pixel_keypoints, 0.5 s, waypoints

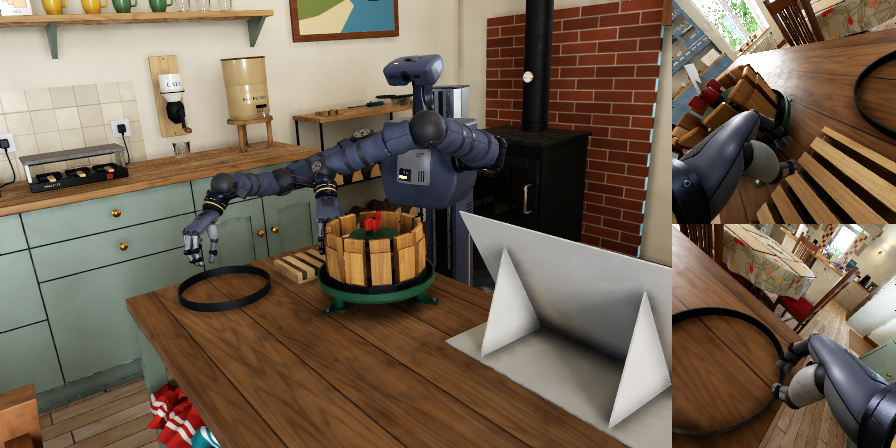R -355 97 1430, 10 99 11, -63 15 -76, 24, tips 15 28 124, 23 66 125, 7 67 125, -10 40 66, -21 39 60. L -32 63 1396, 0 99 17, -16 -17 97, 24, tips 15 -27 125, 24 -67 125, 7 -67 125, -10 -40 66, -22 -39 59. Base. Camera 560, -7 -95 -30

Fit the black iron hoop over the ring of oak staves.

R343492501355556495338560491t500500500i500500500m500500500r500500500l500500500 L452487453449553455444559447t500500500i500500500m500500500r500500500l501500500 B500500500
